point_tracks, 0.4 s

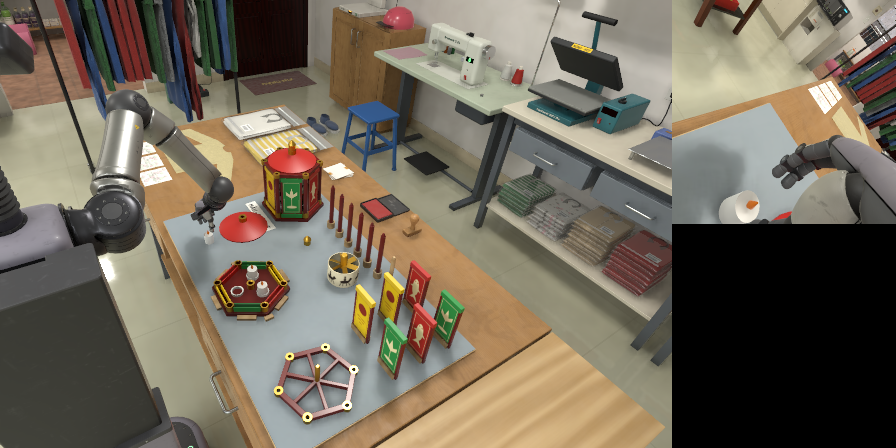R -391 2 1317, -5 78 63, -67 -49 55, 39, tips 12 13 105, 20 65 106, 5 65 106, -8 34 55. Base. Camera 931, 5 -77 -63
0: (200.2, 191.0, 1.242)
1: (211.0, 228.4, 1.301)
2: (201.0, 218.8, 1.334)
3: (0.012, 0.013, 0.105)
4: (0.020, 0.065, 0.106)
5: (0.005, 0.065, 0.106)
6: (-0.008, 0.034, 0.055)
base: (0.000, 0.000, 0.000)

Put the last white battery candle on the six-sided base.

0: (200.2, 191.6, 1.243)
1: (211.0, 229.0, 1.302)
2: (201.0, 219.3, 1.335)
4: (0.020, 0.066, 0.106)
5: (0.005, 0.065, 0.105)
